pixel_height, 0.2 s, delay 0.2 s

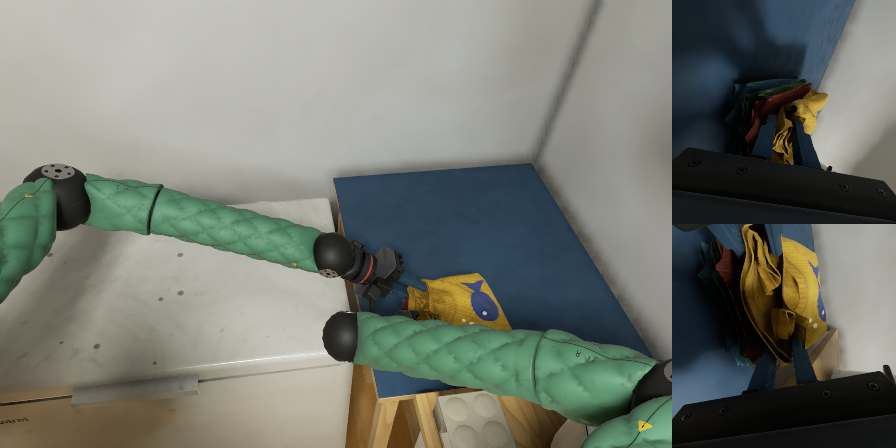R 209 866 520, 81 50 29, 50 -86 9, 21. L 190 866 634, 86 51 -2, 51 -86 9, 21. Camera 945, 2 73 69, 100 -3 0

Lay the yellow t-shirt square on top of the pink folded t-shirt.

R419337084500500501501 L404288085500500500501
